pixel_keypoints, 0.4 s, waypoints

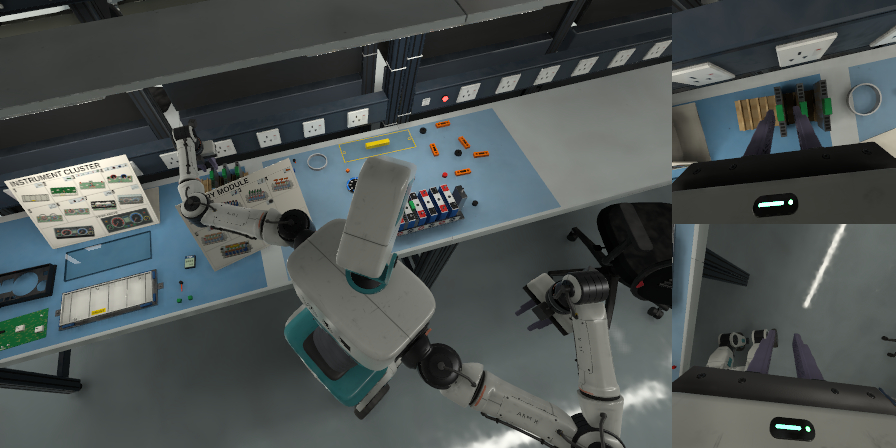R 499 248 922, 4 48 88, 49 76 -43, 33. L -508 -229 1422, -2 24 97, 98 -20 7, 34. Base. Camera 2004, -3 -48 -87

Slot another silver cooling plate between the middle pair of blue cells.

R711621500 L361396500379413500365417500 B500500500
